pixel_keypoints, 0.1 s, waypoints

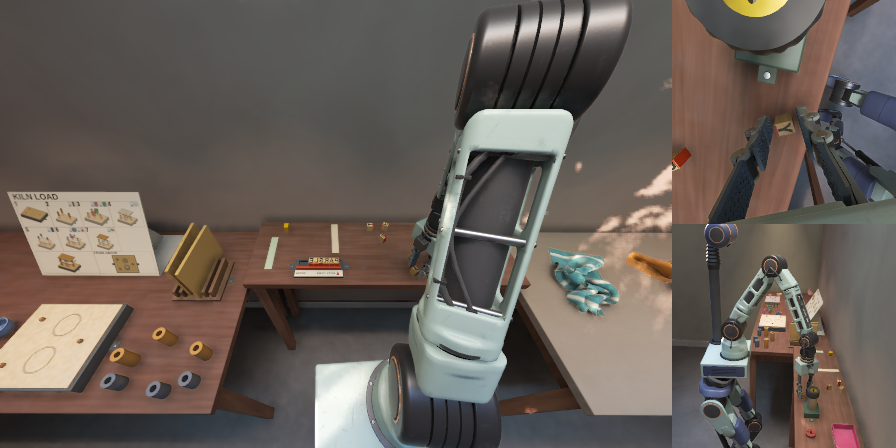R 264 139 722, 0 68 73, 45 65 -61, 34. Base. Camera 659, 0 -68 -73

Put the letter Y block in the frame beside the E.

R592528499575553499586572499 B500500500
